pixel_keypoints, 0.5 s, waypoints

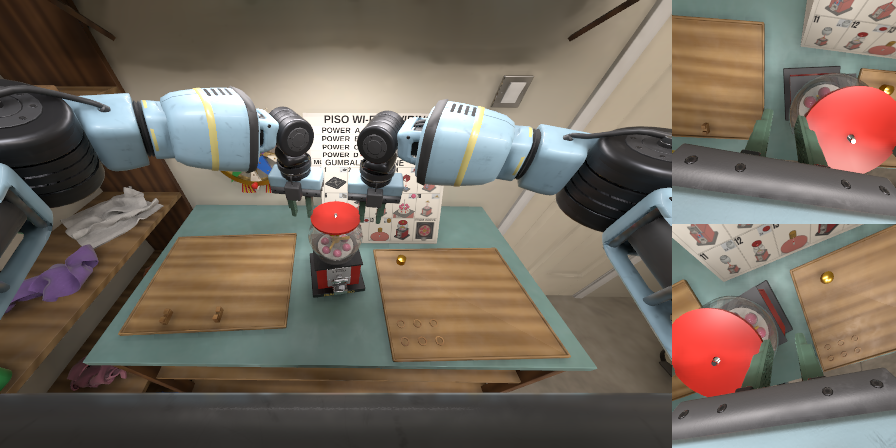R 84 -16 552, 2 65 76, 99 8 -9, 29. L -86 -32 568, 0 66 75, 99 9 -8, 29. Base. Head 0 44. Camera 627, 0 -72 -69

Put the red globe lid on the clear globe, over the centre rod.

R538438494520491503543494503 L459428494478484501456481503 B500500500
